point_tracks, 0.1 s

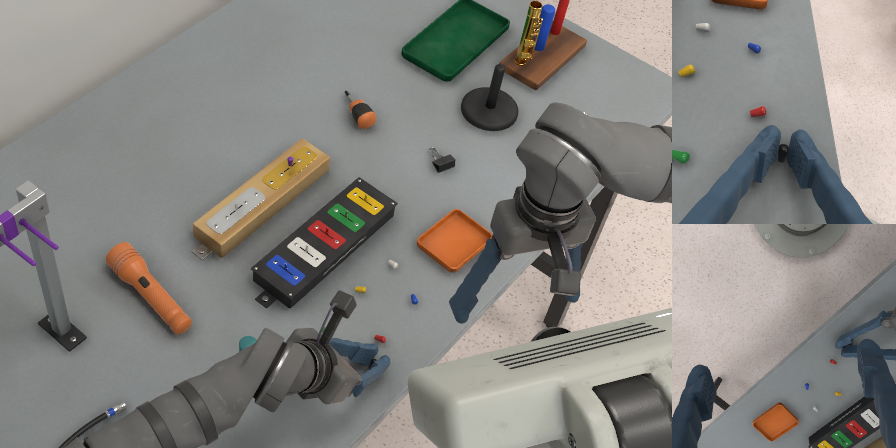R 209 86 1207, -7 63 77, -96 15 -21, 124. L 51 190 1439, 52 7 85, 65 61 -45, 8. Camera 1252, 7 -63 -77
0: (537.3, 232.3, 1.114)
1: (570.8, 286.1, 1.222)
2: (456.5, 306.9, 1.191)
10: (326.1, 363.7, 1.337)
11: (378.7, 366.3, 1.433)
12: (365.3, 352.8, 1.445)

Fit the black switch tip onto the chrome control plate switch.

0: (537.1, 232.2, 1.114)
1: (570.9, 285.9, 1.222)
2: (456.5, 307.0, 1.191)
10: (308.5, 388.7, 1.353)
11: (374.6, 367.5, 1.432)
12: (362.2, 354.8, 1.444)
